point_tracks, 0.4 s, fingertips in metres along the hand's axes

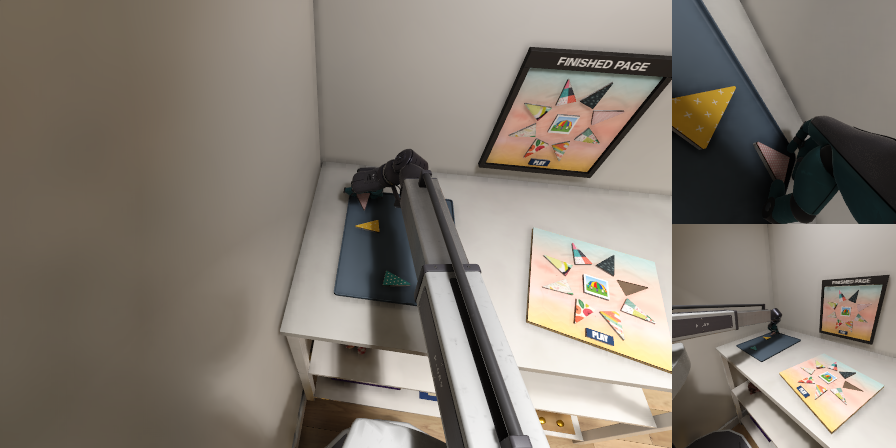R 86 -87 1034, 5 27 96, -99 -9 8, 22, tips 17 19 106, 16 77 106, 7 36 87, -8 32 78, -19 32 71. Base. Camera 770, 0 -62 -78
0: (364.0, 179.8, 0.918)
1: (369.4, 195.6, 1.032)
2: (355.9, 194.5, 1.035)
3 thumb: (0.017, 0.019, 0.106)
4 index: (0.016, 0.077, 0.106)
5 middle: (0.007, 0.036, 0.087)
6 ring: (-0.008, 0.032, 0.078)
7 little: (-0.019, 0.032, 0.071)
base: (0.000, 0.000, 0.000)

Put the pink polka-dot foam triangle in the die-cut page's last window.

0: (363.6, 183.0, 0.927)
1: (367.6, 198.2, 1.041)
2: (356.9, 197.4, 1.044)
3 thumb: (0.017, 0.026, 0.104)
4 index: (0.017, 0.070, 0.105)
5 middle: (0.007, 0.036, 0.086)
7 little: (-0.018, 0.033, 0.071)
